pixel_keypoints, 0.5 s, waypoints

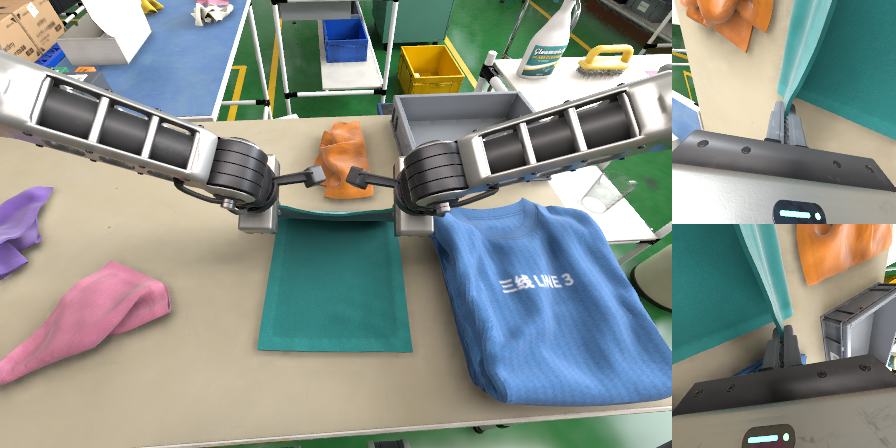R 112 -25 549, 1 14 99, 1 -99 14, 3. L -112 -29 553, 0 15 99, -2 99 -15, 3. Base. Head -3 53. Camera 517, 0 -61 -79

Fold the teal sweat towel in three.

R577519517561521518561506512 L421514517438518518438503512 B500500500 E500500
